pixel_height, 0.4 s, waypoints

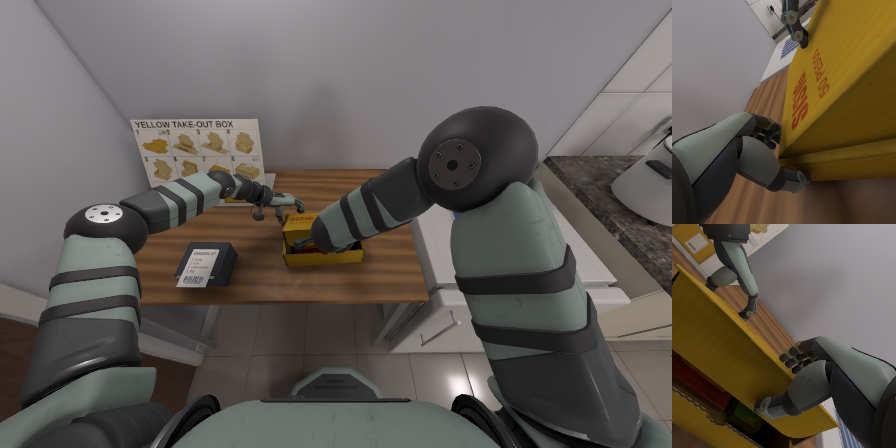R -12 511 390, -2 97 22, -1 -22 97, 59, tips 13 2 104, 17 73 105, 3 74 105, -10 72 102. L -144 574 475, 16 98 -10, -82 7 -57, 54, tips 13 -6 104, 18 -73 106, 4 -73 105, -10 -73 102. Base. Head 0 52. Camera 634, 0 79 62, 100 0 0

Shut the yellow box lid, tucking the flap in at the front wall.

R330227123499500500498t500503500i500499500m500499500r500499500 L292217061500500500501t500499500i500500499m500500500r500500500 B500500500 E500499
